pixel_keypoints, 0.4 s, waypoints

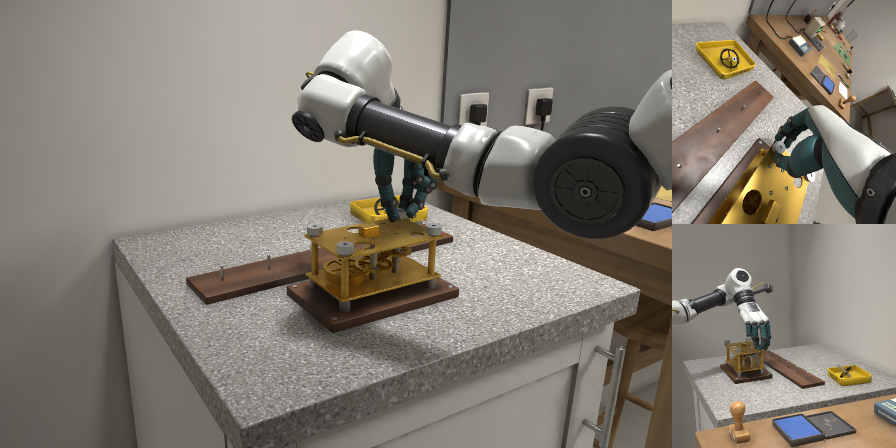R 90 -22 843, 0 95 32, 76 -21 62, 15, tips 12 31 124, 25 63 126, 6 59 124, -11 43 56, -22 42 51. Base. Camera 1227, 0 -95 -32

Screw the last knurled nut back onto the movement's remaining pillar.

R566349501550480496573471506t503494500i499505499m500509501r500498506l501497507 B500500500
